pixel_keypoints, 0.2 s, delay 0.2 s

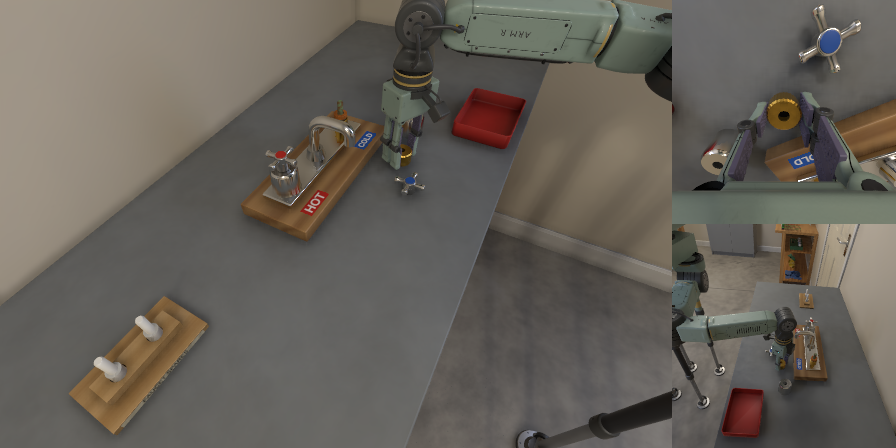R 132 -145 706, 3 64 77, -84 44 -33, 39. Base. Camera 1243, -3 -64 -77

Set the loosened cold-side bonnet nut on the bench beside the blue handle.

R572315509573388506555403510 B500500500
